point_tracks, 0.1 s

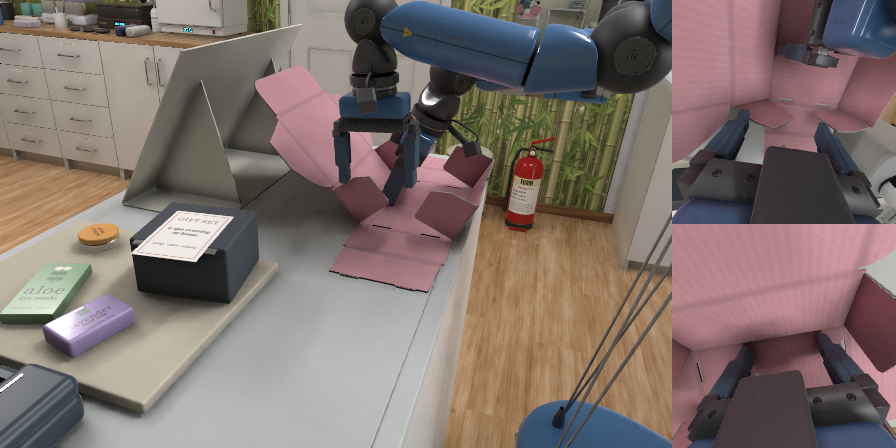R 109 -67 965, -35 78 52, 35 -41 84, 94. L 63 -73 811, 6 91 41, 93 9 -35, 94. Base. Camera 381, 3 -90 -44
0: (424.1, 128.2, 0.903)
1: (386.7, 197.4, 0.917)
2: (402.7, 175.6, 1.013)
10: (373.7, 95.1, 0.761)
11: (413.2, 177.0, 0.791)
12: (341.2, 172.5, 0.830)
base: (0.000, 0.000, 0.000)

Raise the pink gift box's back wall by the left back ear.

0: (422.9, 136.5, 0.910)
1: (386.4, 205.3, 0.925)
2: (402.3, 182.8, 1.021)
10: (383.6, 99.4, 0.758)
11: (427.8, 179.4, 0.783)
12: (355.0, 179.1, 0.825)
